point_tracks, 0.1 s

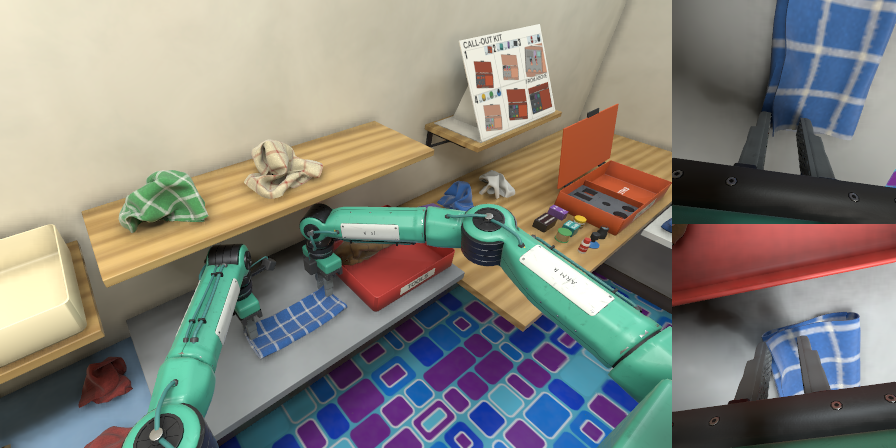R -29 170 988, 6 84 55, 59 41 -70, 26. L -206 251 887, 8 83 55, 59 40 -70, 26. Base. Camera 1605, -1 -79 -61
0: (320.0, 251.0, 0.923)
1: (319.1, 282.3, 1.004)
2: (328.9, 291.4, 0.972)
10: (237.5, 291.2, 0.821)
11: (253.0, 334.0, 0.870)
12: (244.8, 322.4, 0.903)
base: (0.000, 0.000, 0.000)

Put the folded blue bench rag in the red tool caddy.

0: (318.9, 249.9, 0.925)
1: (318.0, 281.1, 1.007)
2: (327.8, 290.2, 0.975)
10: (236.2, 289.5, 0.823)
11: (251.7, 332.2, 0.873)
12: (243.6, 320.7, 0.905)
